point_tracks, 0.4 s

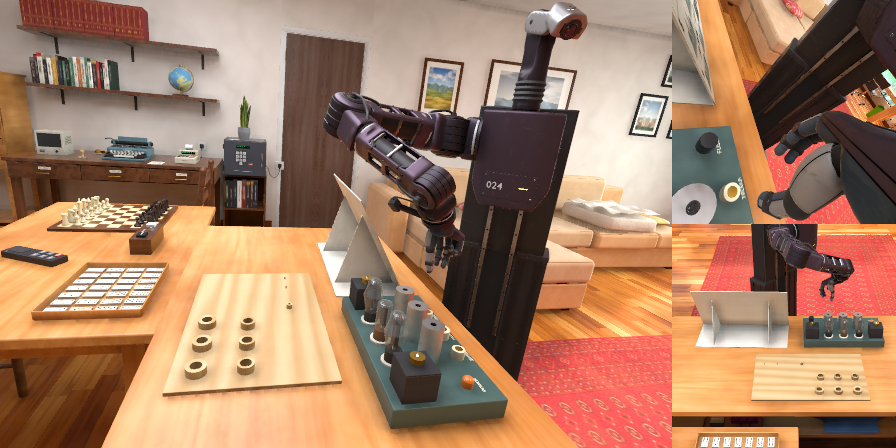R 213 87 782, -7 97 25, 64 -15 76, 38, tips 13 14 104, 20 64 105, 5 65 106, -8 34 55, -18 33 50. Base. Camera 1259, 8 -96 -28
0: (442.5, 209.2, 0.752)
1: (428.4, 266.9, 0.760)
2: (440.0, 260.6, 0.804)
3: (0.013, 0.014, 0.104)
4: (0.020, 0.064, 0.105)
5: (0.005, 0.065, 0.106)
6: (-0.008, 0.034, 0.055)
7: (-0.018, 0.033, 0.050)
base: (0.000, 0.000, 0.000)

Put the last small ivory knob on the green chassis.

done
